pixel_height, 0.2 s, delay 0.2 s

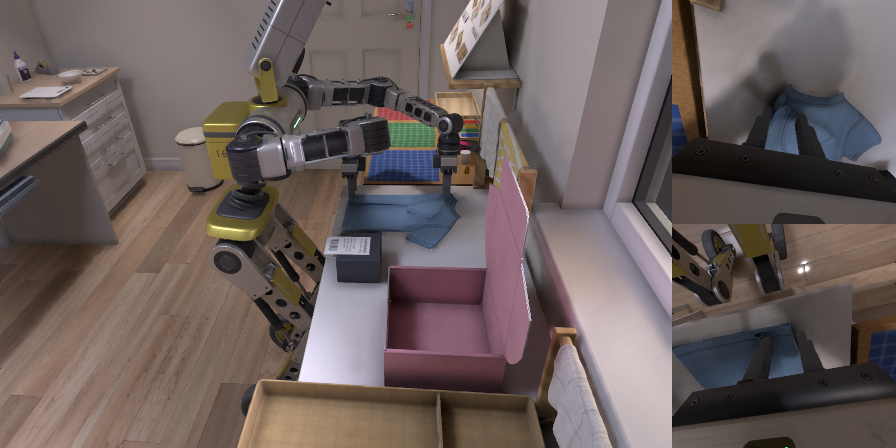R 7 774 1367, 0 100 -1, 13 0 99, 34. L 299 775 1332, -3 98 -21, -13 -21 -97, 34. Base. Camera 810, -3 55 83, 100 6 0

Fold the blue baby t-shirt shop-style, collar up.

R351180074500499501502 L445179074502501500503 B500500500
